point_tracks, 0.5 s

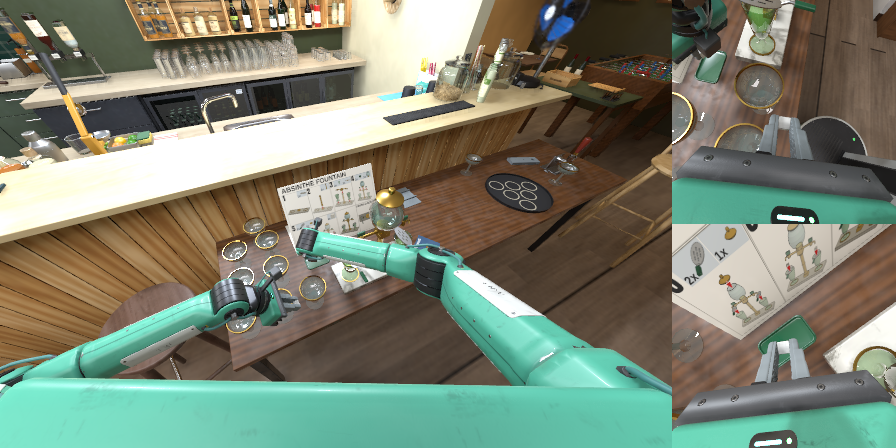R -81 117 898, 1 29 96, 100 3 -2, 16. L -123 236 665, 55 32 77, 46 66 -60, 16. Base. Camera 818, 0 -67 -74
0: (311.5, 246.5, 0.783)
1: (310.4, 252.1, 0.898)
2: (319.2, 252.4, 0.897)
10: (261.0, 300.3, 0.572)
11: (295.6, 308.0, 0.654)
12: (291.4, 297.5, 0.676)
base: (0.000, 0.000, 0.000)

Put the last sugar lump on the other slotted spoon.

0: (319.4, 232.6, 0.686)
1: (316.6, 241.1, 0.801)
2: (326.1, 240.9, 0.801)
10: (261.0, 300.3, 0.572)
11: (295.5, 307.8, 0.655)
12: (291.5, 297.7, 0.675)
